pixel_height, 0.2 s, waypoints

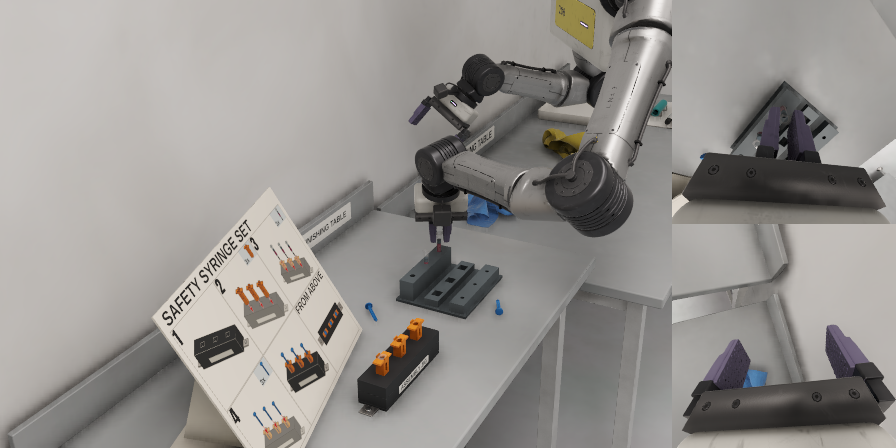R 181 686 1880, -66 74 -7, -64 -52 56, 94. L 160 747 1510, 1 95 30, 100 0 -3, 14. Base. Camera 837, -2 43 90, 100 5 0

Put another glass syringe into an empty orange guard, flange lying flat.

R430134151 L438216122500499500496 B500500500
